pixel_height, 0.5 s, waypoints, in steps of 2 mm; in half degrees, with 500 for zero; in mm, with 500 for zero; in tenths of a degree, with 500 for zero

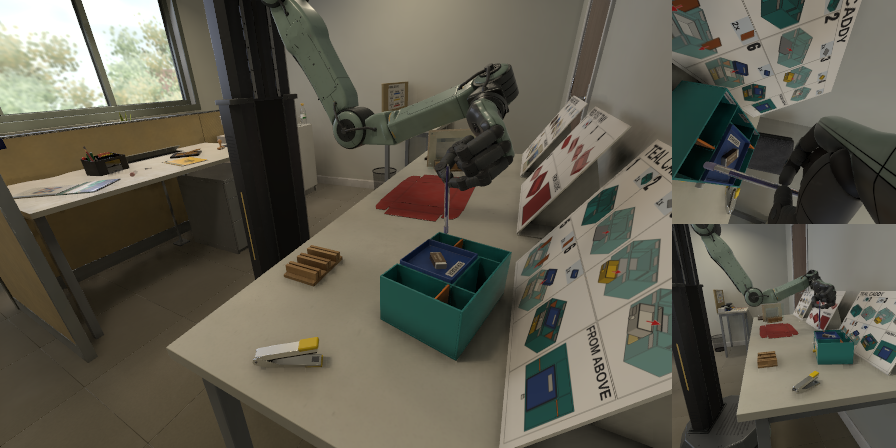R 178 164 505, -82 53 -23, 28 0 -96, 0, tips 23 43 129, 25 64 131, 8 53 80, -14 50 71. Base. Camera 1154, -3 41 91, 100 7 0

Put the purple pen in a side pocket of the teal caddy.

R445189489500501499500t501504498i500497498m500500500r500500500 B500500500
